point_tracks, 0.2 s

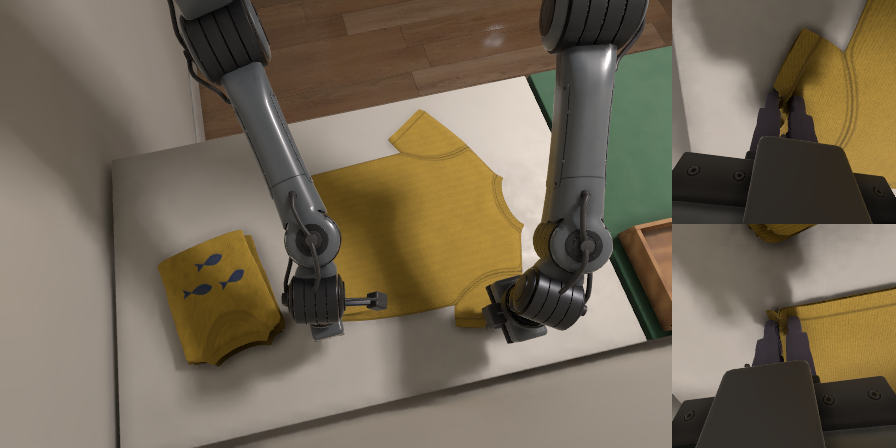R -18 168 736, 3 33 94, -25 -91 33, 10. L 289 168 725, 4 34 94, -25 -91 34, 12. Base. Camera 764, -3 -33 -94
0: (320.6, 305.2, 0.623)
1: (327.0, 322.2, 0.731)
2: (323.1, 306.2, 0.741)
10: (520.1, 306.1, 0.612)
11: (490.3, 306.8, 0.731)
12: (497.2, 324.4, 0.720)
base: (0.000, 0.000, 0.000)

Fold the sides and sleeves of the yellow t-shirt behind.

0: (319.5, 302.0, 0.629)
1: (325.8, 318.7, 0.737)
2: (322.2, 303.9, 0.747)
10: (518.6, 302.4, 0.617)
11: (489.1, 303.7, 0.735)
12: (495.3, 319.7, 0.726)
